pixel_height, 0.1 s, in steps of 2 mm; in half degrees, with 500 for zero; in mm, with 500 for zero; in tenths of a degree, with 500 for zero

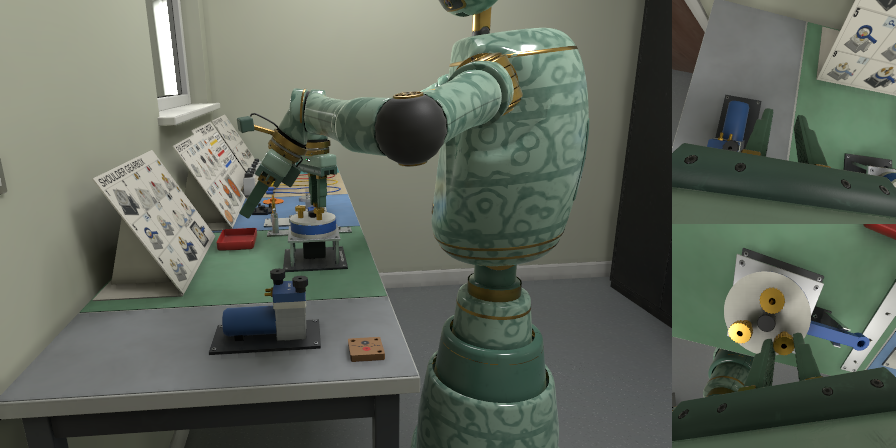R -54 301 1253, -1 100 -1, -55 0 83, 24. L -169 230 920, -57 82 -1, -2 0 100, 28. Base. Camera 1268, -1 28 96, 100 3 0

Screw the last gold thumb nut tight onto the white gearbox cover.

R317201482501554499476 L248207519 B500500500
